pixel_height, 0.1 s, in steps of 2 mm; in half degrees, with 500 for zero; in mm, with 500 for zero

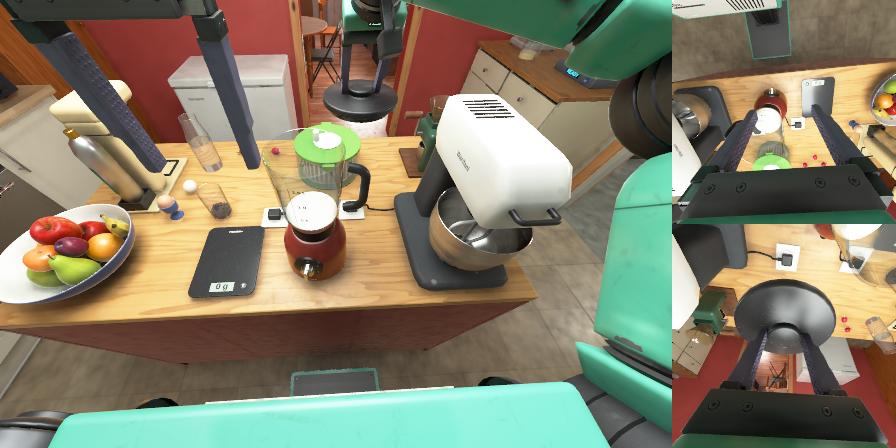R 48 180 465, -2 89 46, -100 1 -6, 51. L -125 128 177, 0 100 0, -100 0 -5, 80. Camera 1479, 0 80 60, 100 0 0

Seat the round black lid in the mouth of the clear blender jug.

R348081661499490501490 L200155676500500500500
